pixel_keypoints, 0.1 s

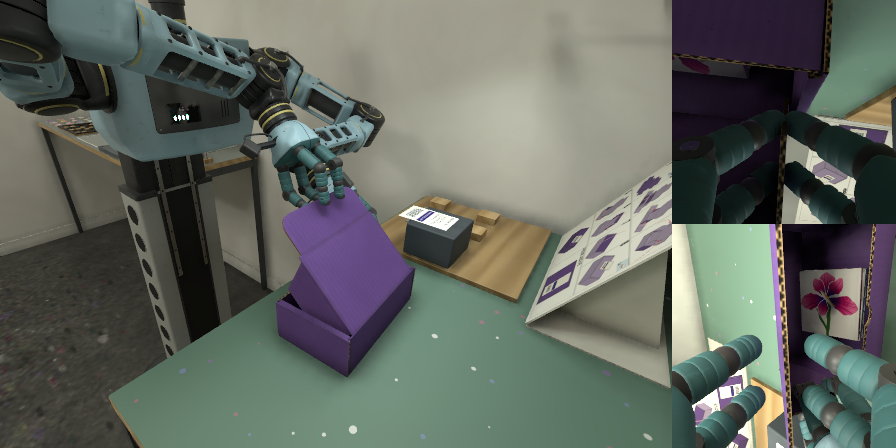R -21 -40 546, 50 87 -3, -60 36 71, 24, tips 18 -20 131, 19 20 131, -19 20 132, -19 -20 131. L 59 26 632, 61 78 -15, 54 -27 79, 0, tips 18 7 130, 19 -6 131, -19 -8 130, -19 6 131. Base. Camera 416, 3 -89 -45

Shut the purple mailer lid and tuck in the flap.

R450368500493456505480470494t500504500i500496500m500494500r500505500 L491447500532517500527522500t500486492i500520489m500523486r500482491 B500500500
